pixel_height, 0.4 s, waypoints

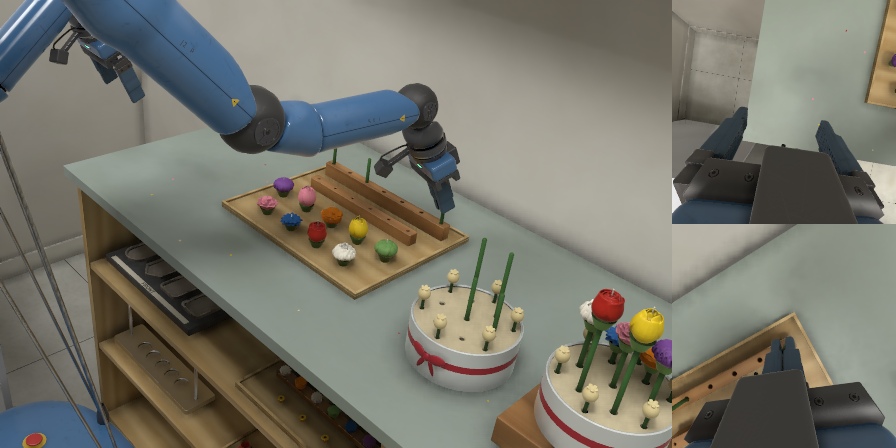R 259 656 1191, 39 91 17, 41 0 -91, 6. L -376 545 1374, 27 91 31, 69 4 -72, 94. Base. Camera 739, 4 52 86, 100 -8 0

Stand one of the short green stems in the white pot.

R444196095500500500494 L121083195 B500499500
